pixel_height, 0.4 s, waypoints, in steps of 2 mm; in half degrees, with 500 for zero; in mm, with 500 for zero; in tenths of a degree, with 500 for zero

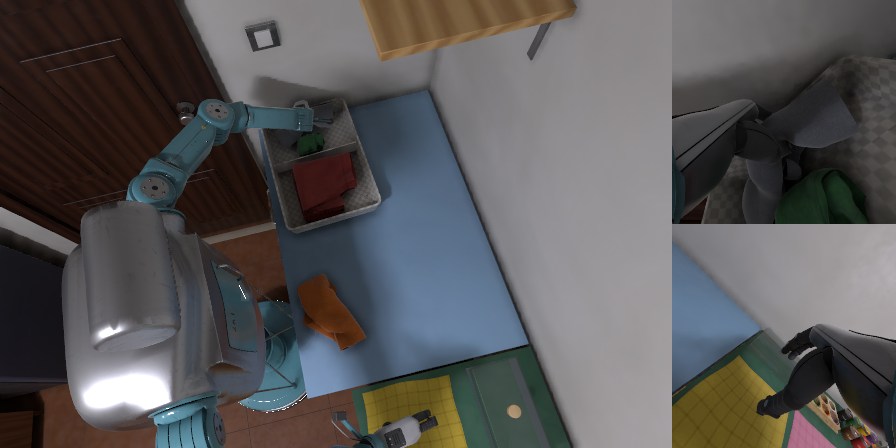R 94 1055 -81, 26 96 9, 91 -28 30, 80, tips 15 -1 124, 21 94 126, 4 94 125. L -195 1201 876, -2 100 9, 27 9 -96, 0, tips 19 -49 122, 21 -73 124, 0 -54 129. Base. Camera 2044, -7 93 37, 100 7 0

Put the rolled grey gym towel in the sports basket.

R408421494t500500500i500500500m500500500 L304123417501500502501t499484491i500504499m505517492 B500500500
